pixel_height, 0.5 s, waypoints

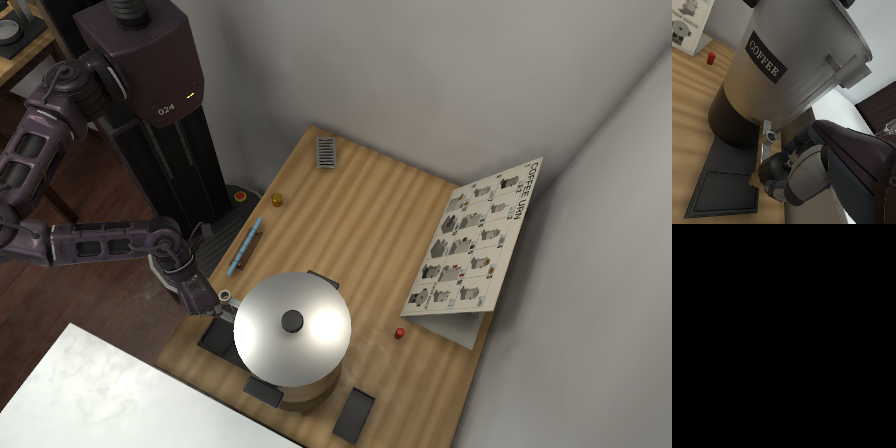R -212 966 310, -1 100 0, 58 1 -81, 17, tips 13 18 104, 14 60 105, 5 36 54, -8 33 49, -18 33 44. Base. Camera 1152, 4 88 47, 100 -5 0

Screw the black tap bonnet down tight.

R210304187499582500486t502519495i501480494m500501499r500502498l500501499 B500500500
